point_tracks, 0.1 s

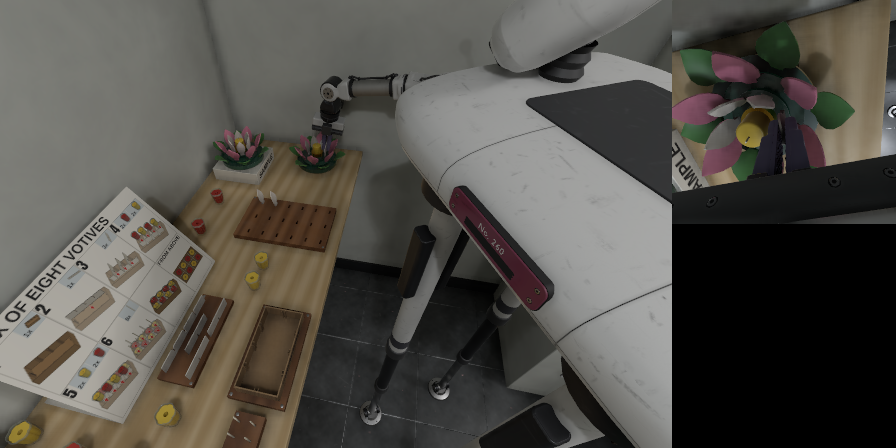R -37 -293 1206, -12 64 76, 98 21 -3, 6. Base. Camera 768, 0 -67 -74
0: (328.4, 116.7, 1.115)
1: (321.9, 144.5, 1.206)
2: (328.5, 145.9, 1.205)
base: (0.000, 0.000, 0.000)

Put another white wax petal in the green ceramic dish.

0: (328.4, 117.2, 1.116)
1: (322.6, 145.1, 1.208)
2: (327.8, 146.2, 1.207)
